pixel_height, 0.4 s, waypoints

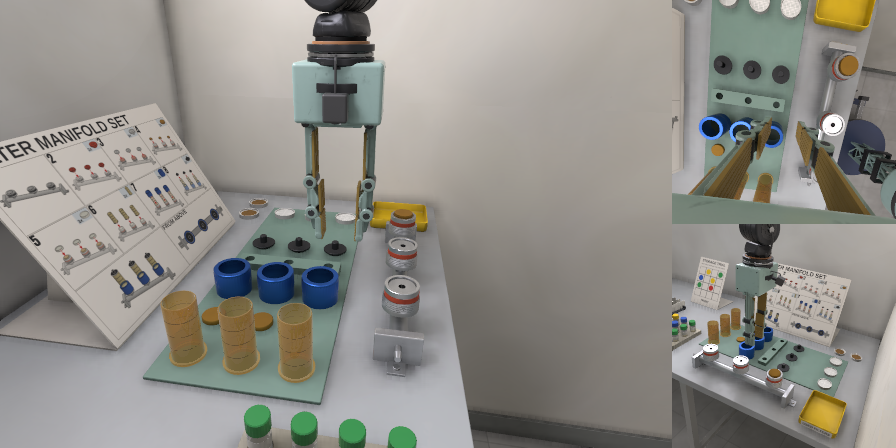R 10 264 566, 1 100 1, 99 -1 -14, 50. Camera 389, 1 43 90, 100 -2 0

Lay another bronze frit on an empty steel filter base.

R261287068499500502500
